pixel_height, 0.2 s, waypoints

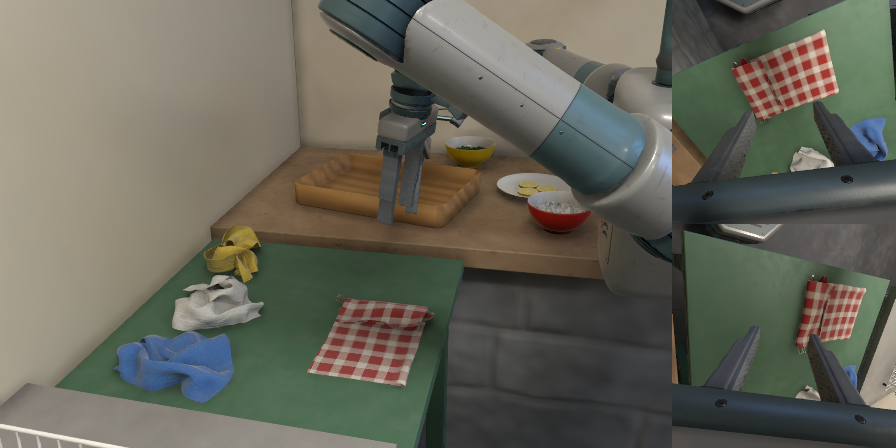R 132 534 1341, -16 82 -55, -23 -57 -79, 60. L 82 425 1054, -13 99 9, -49 1 -87, 72. Base. Camera 694, -2 39 92, 100 4 0

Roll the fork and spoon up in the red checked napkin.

R408203160500500500500 L387248159495491494500 B500500500
